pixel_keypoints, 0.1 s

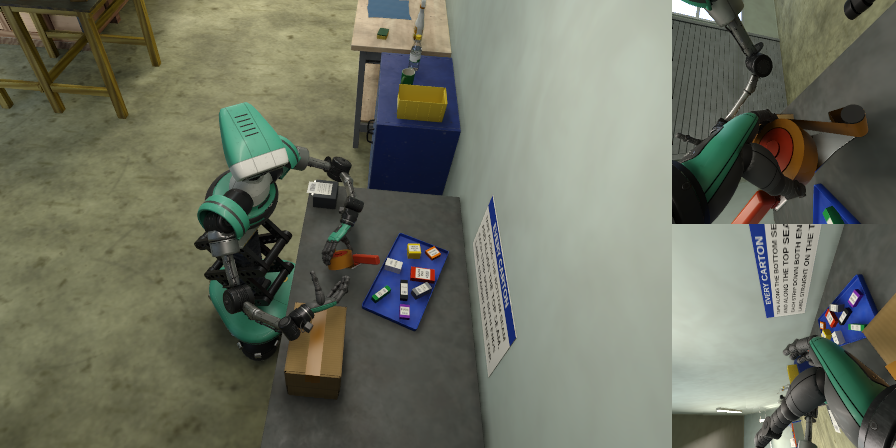R -9 176 1569, 23 -97 11, 87 25 42, 96, tips 17 -29 115, 21 100 125, 4 100 125, -12 101 122, -28 100 105. L 18 135 1898, 23 96 18, 90 -28 33, 96, tips 16 4 124, 21 -112 118, 5 -112 123, -13 -109 120, -28 -108 100. Base. Camera 2457, 3 -65 -76

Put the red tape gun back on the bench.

R488630500t500498499i500500500m500500500r500500500l500500500 L508500508525534514505548511t496465500i500508503m500522503r501513503l500500500 B500500500
